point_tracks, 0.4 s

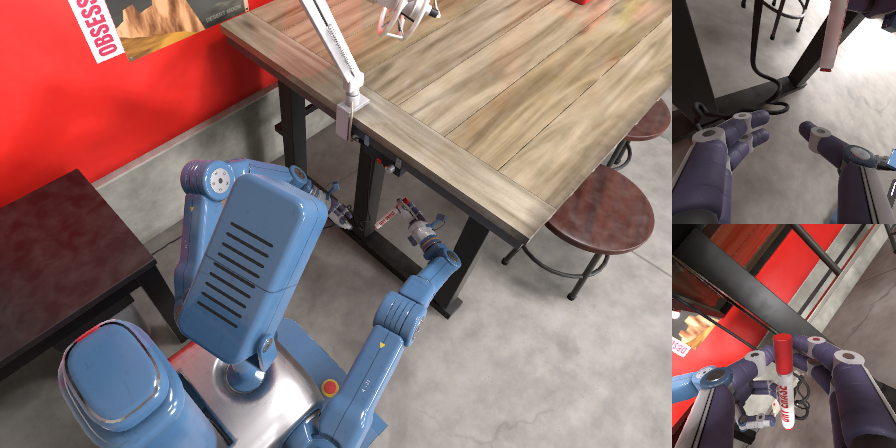R 208 -61 1356, -41 -74 53, 59 23 77, 14, tips 0 -16 145, 12 14 146, -12 14 146. L 35 -9 1434, 72 52 47, 14 55 -82, 32, tips 0 25 145, 12 -24 146, -12 -24 147. Camera 1491, 3 -58 -81
0: (422.2, 232.6, 1.292)
1: (399.7, 201.8, 1.343)
2: (404.9, 204.8, 1.369)
3: (0.000, -0.016, 0.145)
4: (0.012, 0.014, 0.146)
5: (-0.012, 0.014, 0.146)
10: (318.8, 200.3, 1.378)
11: (347.0, 224.6, 1.412)
12: (344.5, 215.9, 1.455)
13: (0.000, 0.025, 0.145)
14: (0.012, -0.024, 0.146)
15: (-0.012, -0.024, 0.147)

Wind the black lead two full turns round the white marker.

0: (417.1, 222.7, 1.305)
1: (398.5, 196.1, 1.380)
2: (401.9, 198.8, 1.393)
3: (0.000, -0.007, 0.141)
4: (0.012, 0.007, 0.143)
5: (-0.012, 0.007, 0.144)
10: (319.0, 206.6, 1.374)
11: (347.2, 227.8, 1.423)
12: (342.9, 220.9, 1.458)
13: (0.000, 0.022, 0.146)
14: (0.012, -0.021, 0.146)
15: (-0.012, -0.021, 0.147)
